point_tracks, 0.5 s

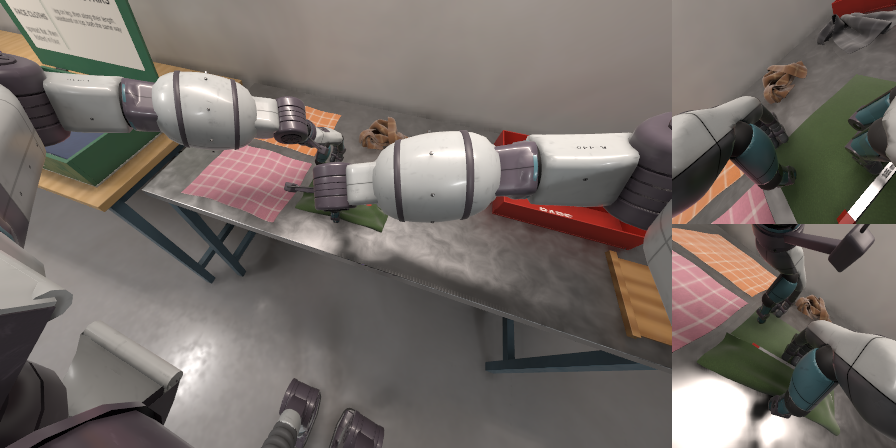R 15 -54 699, 0 52 86, 32 -81 49, 71, tips 22 15 153, 30 105 155, 6 107 155. L -20 -193 792, 2 53 85, -59 69 -42, 45, tips 21 -25 153, 30 -91 155, 6 -91 154. Base. Head 24 57. Camera 583, 0 -54 -84
0: (341.0, 176.7, 0.596)
1: (335.2, 217.0, 0.677)
2: (344.7, 193.0, 0.721)
3: (0.022, 0.015, 0.153)
4: (0.030, 0.105, 0.155)
5: (0.006, 0.107, 0.155)
10: (327.5, 134.4, 0.690)
11: (323.0, 170.8, 0.778)
12: (334.9, 159.2, 0.805)
13: (0.021, -0.025, 0.153)
14: (0.030, -0.091, 0.155)
15: (0.006, -0.091, 0.154)
base: (0.000, 0.000, 0.000)
head: (0.421, 1.001)

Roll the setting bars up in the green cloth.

0: (340.4, 178.0, 0.594)
1: (335.9, 215.5, 0.680)
2: (343.3, 196.9, 0.714)
3: (0.022, 0.020, 0.153)
4: (0.030, 0.100, 0.155)
5: (0.006, 0.103, 0.155)
10: (327.4, 135.9, 0.694)
11: (323.3, 171.7, 0.783)
12: (334.8, 160.3, 0.809)
13: (0.024, -0.027, 0.153)
15: (0.006, -0.091, 0.155)
head: (0.420, 1.001)
